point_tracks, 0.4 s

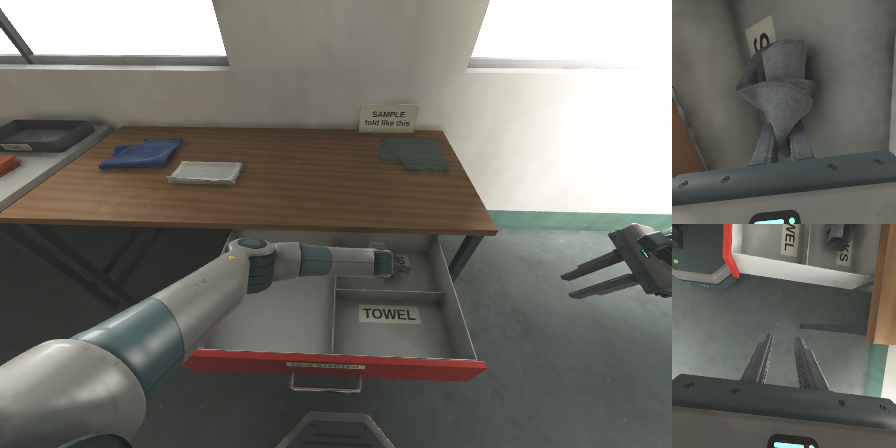R 556 144 583, -24 55 80, 10 -81 58, 34. L 134 148 935, 6 16 99, -7 99 -15, 15. Base. Head 2 46. Camera 1445, 0 -69 -72
0: (634.4, 262.7, 0.487)
1: (578.3, 295.7, 0.567)
2: (567.7, 273.8, 0.599)
10: (373.8, 262.4, 0.817)
11: (370.6, 267.1, 0.933)
12: (371.0, 257.8, 0.938)
base: (0.000, 0.000, 0.000)
head: (0.035, 0.803)

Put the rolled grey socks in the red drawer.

0: (634.3, 262.7, 0.487)
1: (578.2, 295.7, 0.567)
2: (567.6, 273.8, 0.599)
10: (373.7, 263.0, 0.819)
11: (370.5, 266.7, 0.936)
12: (370.9, 258.8, 0.940)
head: (0.038, 0.804)
